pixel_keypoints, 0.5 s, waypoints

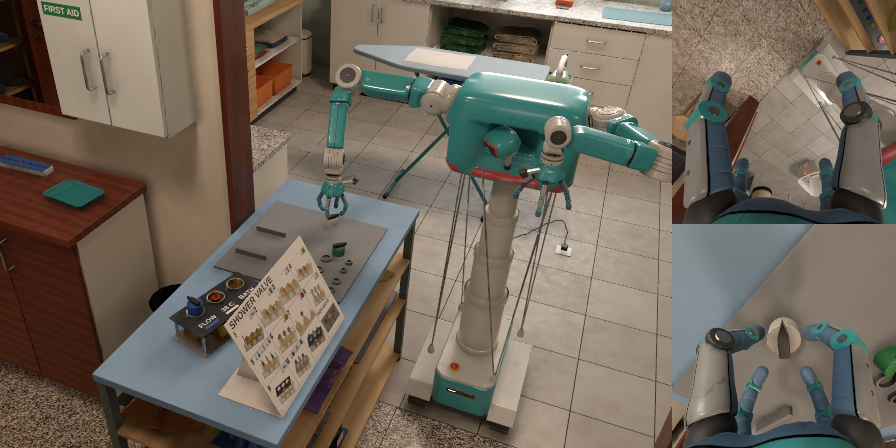R -14 -50 2385, -3 83 55, -37 50 -78, 58, tips 0 -35 123, 35 0 123, 0 36 124, -35 0 123. L 585 -67 1858, -2 83 55, -92 -23 31, 126, tips 0 73 123, 73 0 123, 0 -73 123, -73 0 123. Base. Camera 1348, 2 -83 -55

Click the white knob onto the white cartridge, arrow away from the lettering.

R496449509498484507491497511t500500500i500500500m500500500r500500500 L712408500r500500500 B500500500
